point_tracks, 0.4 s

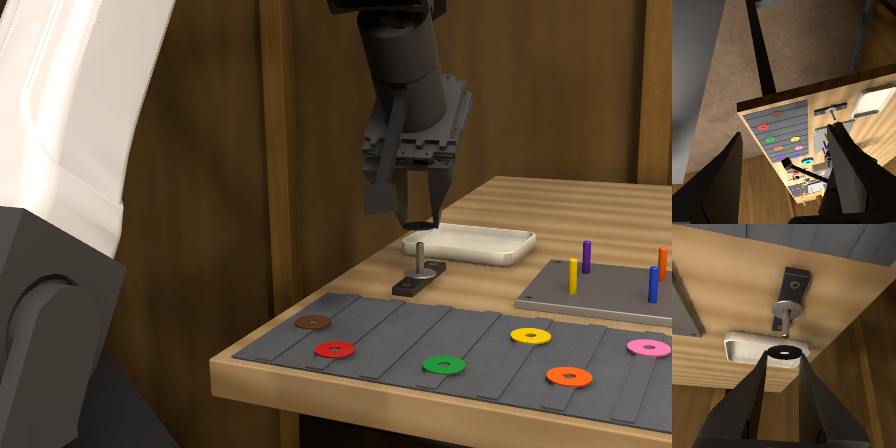R 76 -8 793, 22 62 75, -94 -7 34, 28. L -223 -114 769, 55 83 6, 47 -37 80, 75. Camera 249, -3 -97 -24
0: (395.5, 120.0, 0.703)
1: (444.4, 215.6, 0.785)
2: (392.6, 212.0, 0.801)
10: (3.8, -21.8, 0.761)
11: (117.9, 81.1, 0.807)
12: (41.9, 108.6, 0.731)

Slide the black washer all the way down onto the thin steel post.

0: (396.2, 132.2, 0.707)
1: (443.1, 225.7, 0.789)
2: (395.1, 222.3, 0.804)
10: (3.8, -21.8, 0.761)
11: (118.0, 81.1, 0.807)
12: (42.0, 108.6, 0.731)
